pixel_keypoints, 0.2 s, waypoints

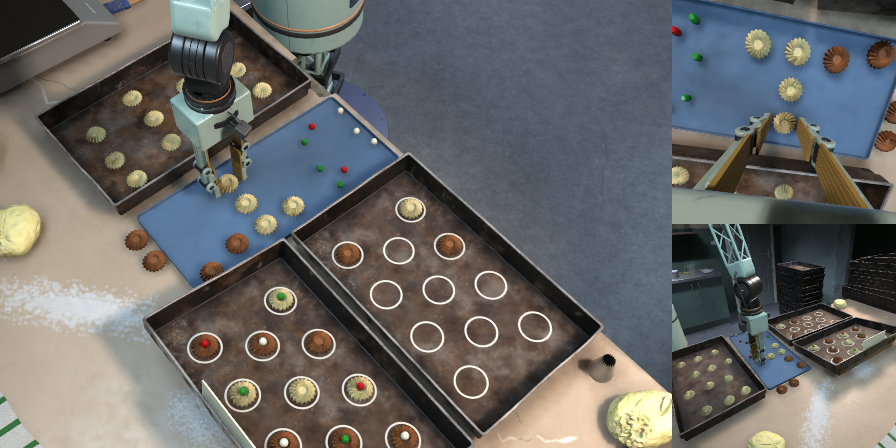R -219 -94 1500, -1 54 84, -74 56 -37, 53. Base. Camera 2111, 1 -54 -84

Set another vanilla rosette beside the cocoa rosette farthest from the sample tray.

R383372500400418497379439502 B500500500
